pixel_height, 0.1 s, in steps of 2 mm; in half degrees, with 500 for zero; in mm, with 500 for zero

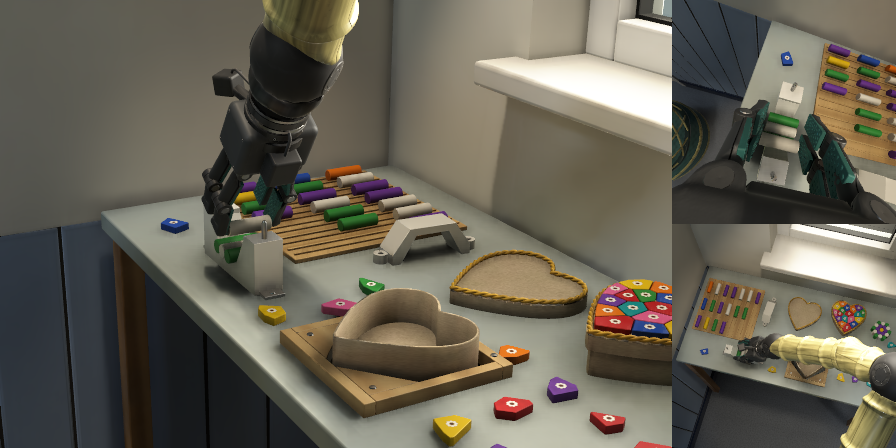R -95 412 1148, -27 82 51, 88 -1 48, 50. Camera 1295, 1 35 94, 100 -1 0

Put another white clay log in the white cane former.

R243209438500500500499
